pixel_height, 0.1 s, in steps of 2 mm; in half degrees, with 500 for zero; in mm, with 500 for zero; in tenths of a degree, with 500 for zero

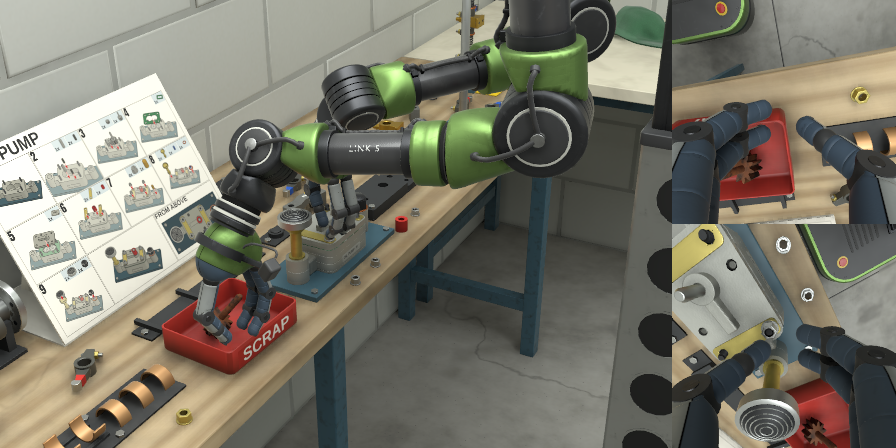R -31 676 1287, 0 100 0, 56 1 -83, 21, tips 0 -20 146, 12 18 147, -12 19 147. L -153 686 1020, 0 100 0, -73 0 -69, 20, tips 0 19 145, 12 -18 147, -12 -18 147. Base. Camera 1578, -2 47 88, 100 3 0

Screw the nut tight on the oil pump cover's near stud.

R329221452500497500499t500499500i500500500m500500500 L235326446500500500501t500500500i500500500m500500500 B500500500
